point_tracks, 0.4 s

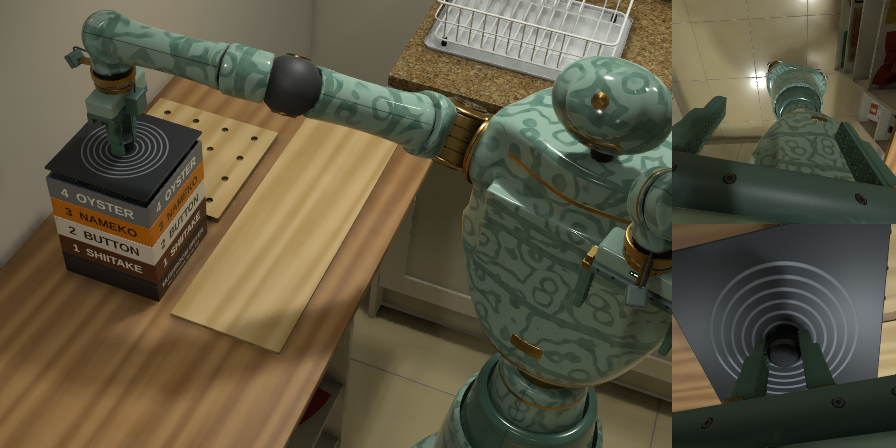R -353 -137 1615, -4 70 71, 35 -66 67, 29. L 368 123 1243, -5 70 71, -78 -47 41, 110. Base. Camera 1327, 5 -71 -71
0: (114.2, 82.5, 1.530)
1: (115.3, 149.4, 1.598)
2: (130.0, 131.8, 1.631)
10: (647.9, 255.6, 1.157)
11: (577.1, 294.1, 1.269)
12: (669.1, 345.5, 1.216)
base: (0.000, 0.000, 0.000)

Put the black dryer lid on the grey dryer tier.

0: (114.0, 84.8, 1.533)
1: (116.4, 149.9, 1.605)
2: (128.2, 135.6, 1.632)
10: (648.1, 255.6, 1.158)
11: (577.3, 294.0, 1.269)
12: (669.3, 345.4, 1.216)
base: (0.000, 0.000, 0.001)
